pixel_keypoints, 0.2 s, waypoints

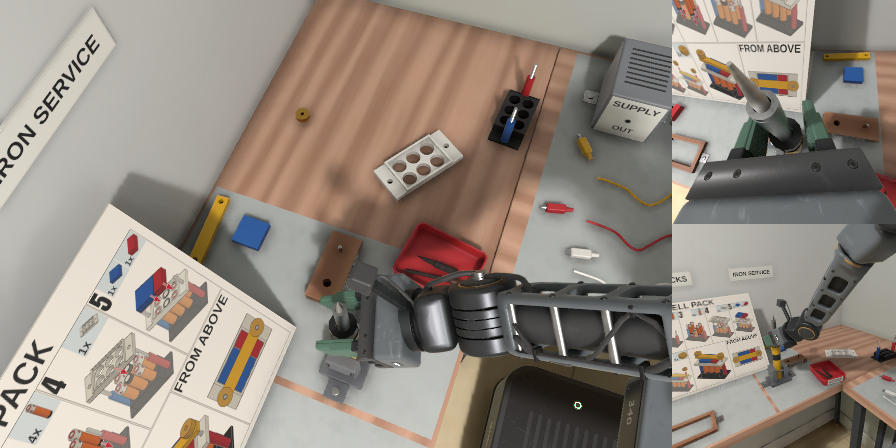R -2 123 664, -84 15 51, 8 -91 41, 43. Camera 828, -8 -41 -91

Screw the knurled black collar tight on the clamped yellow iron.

R587609515502689498494614499
